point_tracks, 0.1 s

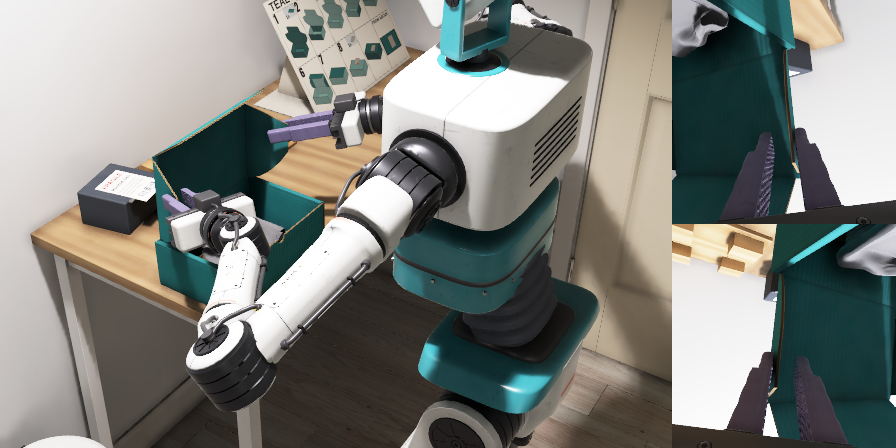R -108 -169 1815, -95 13 27, -16 55 -82, 22. L -260 -40 1628, -50 -26 82, -85 32 -42, 22. Base. Camera 1106, 0 -82 -57
0: (338.6, 120.4, 1.783)
1: (278.6, 125.6, 1.833)
2: (273.9, 136.4, 1.798)
10: (205.8, 217.5, 1.529)
11: (165.3, 202.9, 1.619)
12: (188.8, 195.0, 1.636)
base: (0.000, 0.000, 0.000)

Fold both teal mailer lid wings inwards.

0: (337.7, 121.6, 1.779)
1: (277.3, 127.0, 1.828)
2: (272.5, 138.2, 1.789)
10: (208.2, 216.4, 1.531)
11: (168.1, 202.0, 1.622)
12: (193.8, 192.9, 1.640)
